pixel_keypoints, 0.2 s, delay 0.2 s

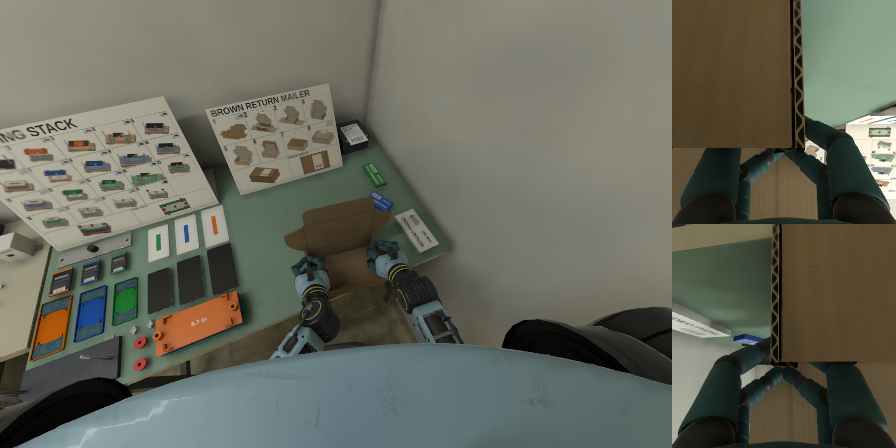R 125 74 713, -22 -35 91, -96 23 -14, 4, tips 19 -10 131, 19 10 130, -19 5 129, -19 -7 129. L -79 119 689, -22 -35 91, -96 23 -14, 6, tips 19 10 131, 19 -11 130, -19 -6 130, -19 6 130. Base. Head -7 59. Camera 1578, 0 -51 -86

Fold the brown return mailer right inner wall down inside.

R564542511553513510549514513t500509496i499488495m500492496r500506497 L483552539479523537485521533t500492497i499509496m500508497r500492497 B500500500
